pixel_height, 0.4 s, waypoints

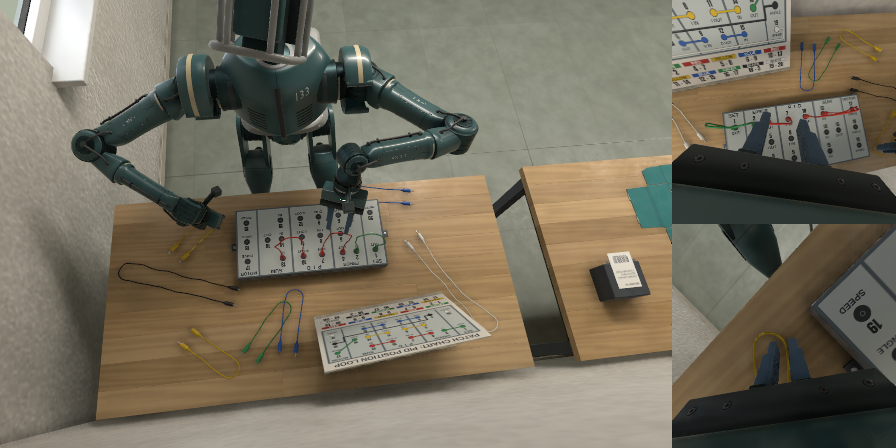R -343 1204 455, 13 95 28, 90 1 -44, 14. L 45 969 344, -12 87 -48, -97 1 25, 38. Base. Camera 1243, 4 94 34, 100 -4 0

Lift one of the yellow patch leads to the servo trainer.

R218219013499498499500 B500500500
